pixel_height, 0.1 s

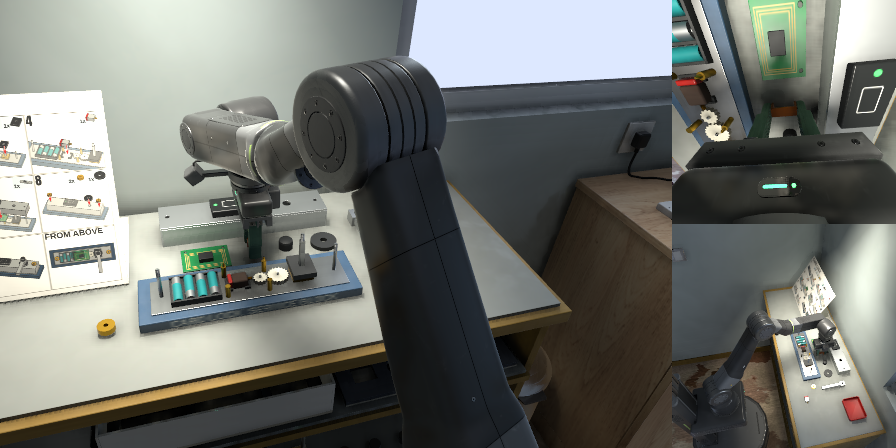R -106 556 715, 0 100 0, -31 0 95, 35. Base. Camera 587, 4 58 82, 100 -7 0

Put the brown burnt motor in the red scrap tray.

R252244027500500500465 B500500500
